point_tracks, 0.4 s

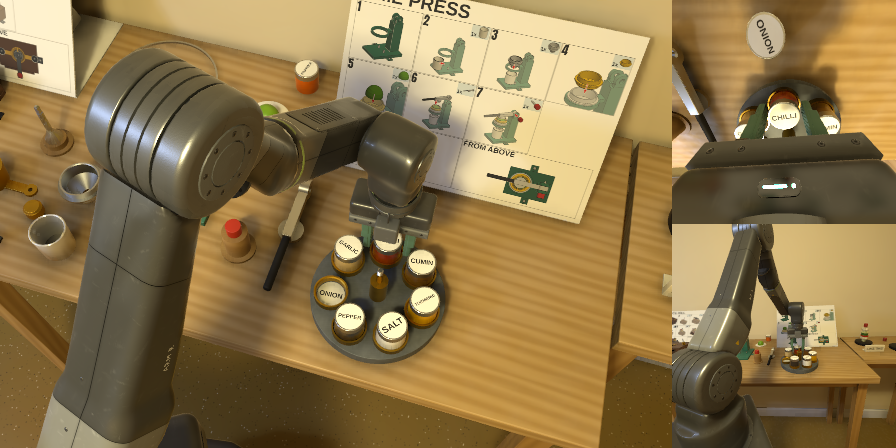R 77 27 1022, 0 50 86, 96 23 -13, 49. Base. Camera 957, 0 -50 -87
0: (392.9, 197.8, 0.918)
1: (364.4, 235.7, 1.026)
2: (409.7, 246.5, 1.017)
base: (0.000, 0.000, 0.000)

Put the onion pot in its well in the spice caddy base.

0: (395.1, 185.3, 0.896)
1: (365.5, 225.3, 1.004)
2: (412.0, 235.5, 0.996)
